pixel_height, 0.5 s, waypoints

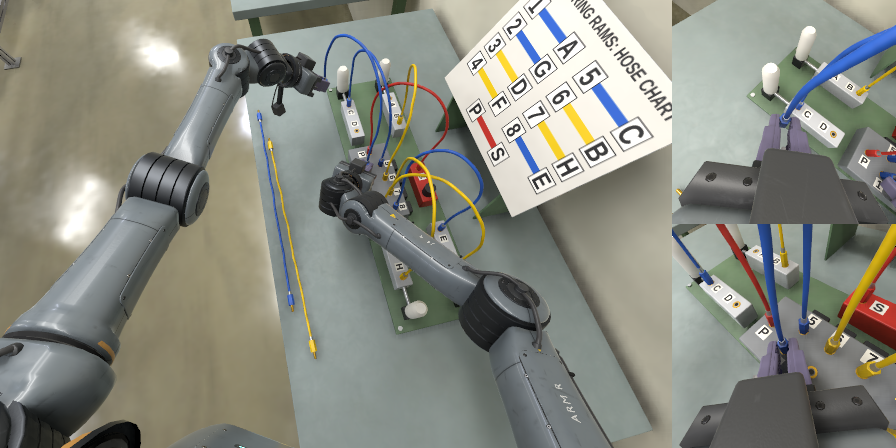R 78 686 430, 37 59 72, 89 -2 -45, 14. L -39 600 635, 52 71 48, 68 0 -73, 14. Base. Camera 755, 0 93 36, 100 0 0

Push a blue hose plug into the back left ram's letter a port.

R364166072500500499515 L320083154500500500486 B500500500
